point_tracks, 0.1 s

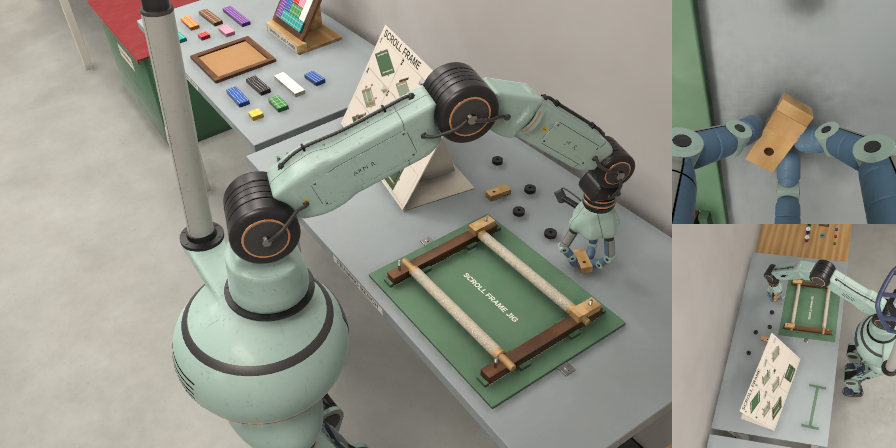R 523 73 1391, 10 75 66, 99 -12 -2, 20, tips 0 -24 146, 11 11 143, -11 10 143. Base. Camera 1047, -10 -74 -66
0: (594.9, 214.6, 1.312)
1: (576.0, 259.1, 1.391)
2: (595.4, 256.9, 1.391)
3: (0.000, -0.024, 0.146)
4: (0.011, 0.011, 0.143)
5: (-0.011, 0.010, 0.143)
base: (0.000, 0.000, 0.000)

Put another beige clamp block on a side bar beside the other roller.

0: (596.2, 206.7, 1.292)
1: (580.7, 251.8, 1.372)
2: (593.0, 250.4, 1.371)
3: (0.000, -0.012, 0.141)
4: (0.010, 0.002, 0.141)
5: (-0.011, 0.002, 0.141)
